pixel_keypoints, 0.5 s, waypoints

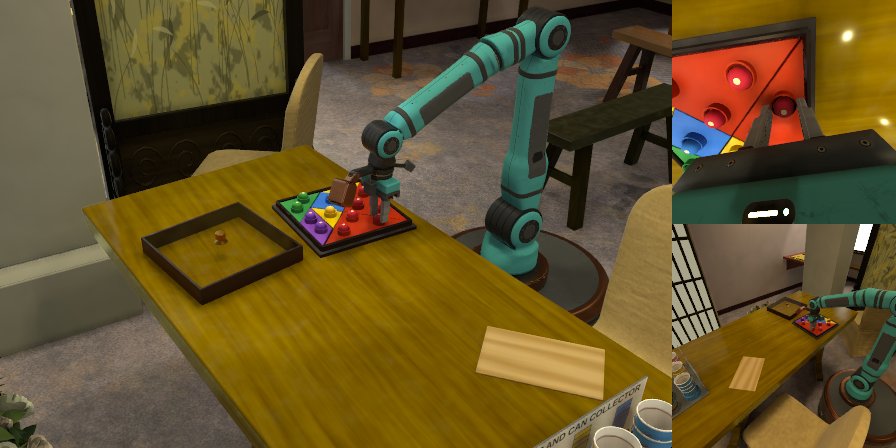R 117 -26 1976, 0 85 52, 57 43 -70, 35. Base. Camera 1041, 0 -86 -51

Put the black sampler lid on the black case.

R539405490533459490545472489 B500500500
